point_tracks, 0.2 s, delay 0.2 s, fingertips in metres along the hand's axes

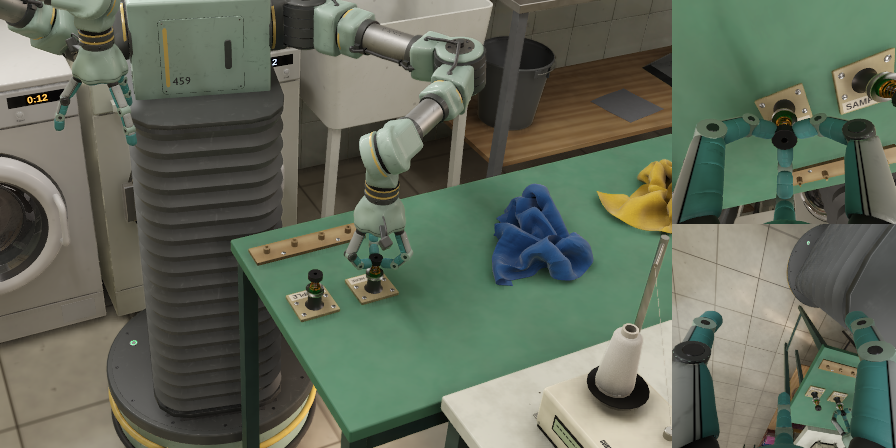R -416 -188 1695, -4 81 59, 97 -10 21, 142, tips 0 -82 147, 71 41 147, -71 41 147. L 72 72 1701, -4 81 59, -83 30 -47, 19, tips 0 19 132, 15 -9 132, -15 -7 131. Camera 1118, 4 -81 -59
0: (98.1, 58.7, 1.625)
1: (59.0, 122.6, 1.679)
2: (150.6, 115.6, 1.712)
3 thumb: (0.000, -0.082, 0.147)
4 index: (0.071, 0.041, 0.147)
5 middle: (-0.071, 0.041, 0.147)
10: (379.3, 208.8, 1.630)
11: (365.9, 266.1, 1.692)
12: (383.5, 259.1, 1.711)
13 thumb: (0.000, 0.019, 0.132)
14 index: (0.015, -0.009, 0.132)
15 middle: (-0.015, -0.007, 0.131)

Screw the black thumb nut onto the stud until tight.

0: (98.5, 58.8, 1.625)
1: (59.3, 122.6, 1.678)
2: (150.9, 115.7, 1.712)
10: (380.4, 208.6, 1.628)
11: (369.6, 260.7, 1.703)
12: (382.1, 264.4, 1.696)
13 thumb: (0.000, 0.012, 0.128)
14 index: (0.006, -0.002, 0.125)
15 middle: (-0.004, -0.005, 0.125)
